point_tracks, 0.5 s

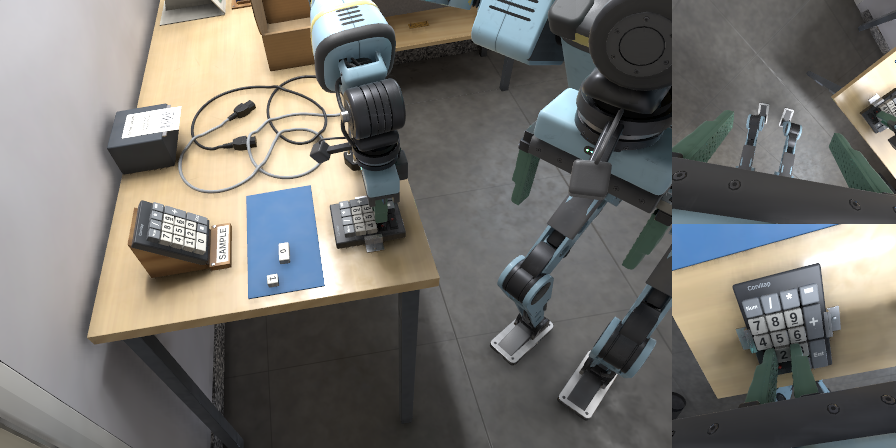R 73 -24 819, 10 64 77, -13 -75 64, 16. L 237 -3 482, 10 63 77, -68 -52 52, 110. Base. Camera 663, -10 -63 -77
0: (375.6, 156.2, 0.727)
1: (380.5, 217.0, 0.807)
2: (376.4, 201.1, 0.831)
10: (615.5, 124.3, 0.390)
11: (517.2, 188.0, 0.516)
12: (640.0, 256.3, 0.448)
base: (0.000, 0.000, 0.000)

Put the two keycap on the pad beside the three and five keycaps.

0: (376.1, 156.4, 0.727)
1: (381.8, 220.5, 0.803)
2: (376.0, 198.1, 0.836)
